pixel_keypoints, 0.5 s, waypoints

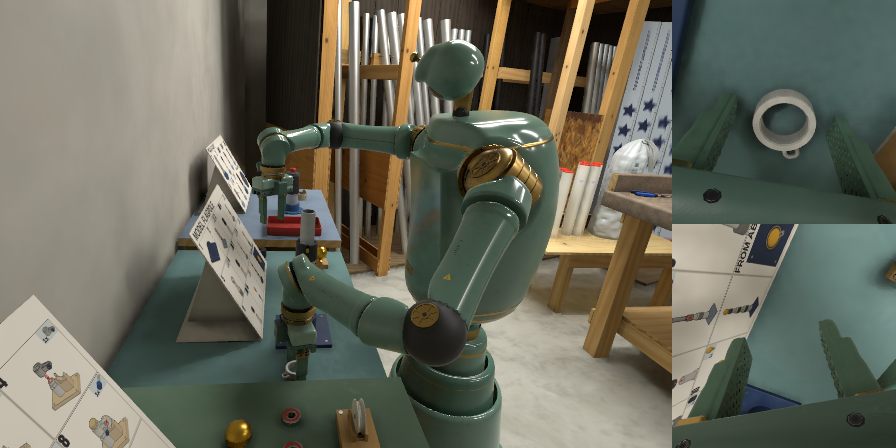R -184 -19 1153, -7 94 33, 68 -19 70, 52. L -83 299 831, -6 94 33, 33 33 -88, 68. Base. Camera 575, 7 -94 -33

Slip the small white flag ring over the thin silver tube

R437428500 L461637500463724519457699481 B500500500
